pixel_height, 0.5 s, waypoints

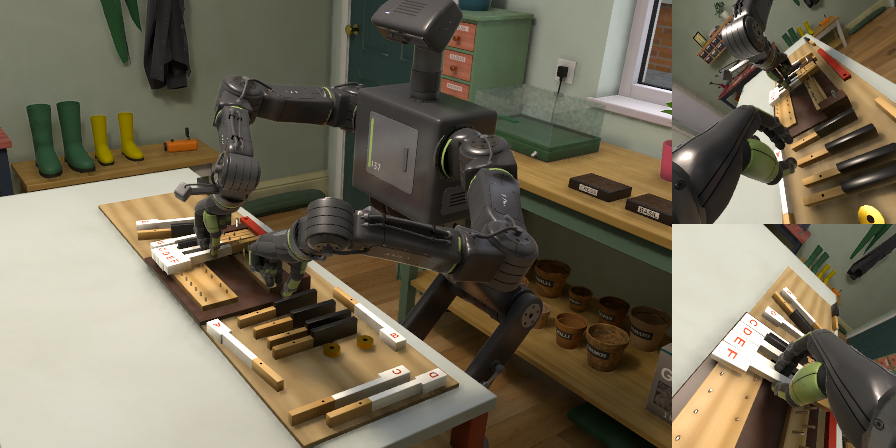R -233 611 1276, -2 100 3, -54 -4 84, 11, tips 14 32 125, 23 58 124, 6 58 124, -10 43 56, -22 42 51. L -73 555 1026, -13 97 19, 61 23 -76, 19, tips 15 -30 124, 24 -64 126, 6 -64 126, -10 -40 66, -21 -39 60. Base. Camera 675, 1 40 92, 100 -4 0

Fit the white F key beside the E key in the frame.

R208234091500492499506t500498500i501505502m500506502r500499501l500499501 L279284119500500500499t500500500i500499500m500500500r500500500l500500500 B500500500
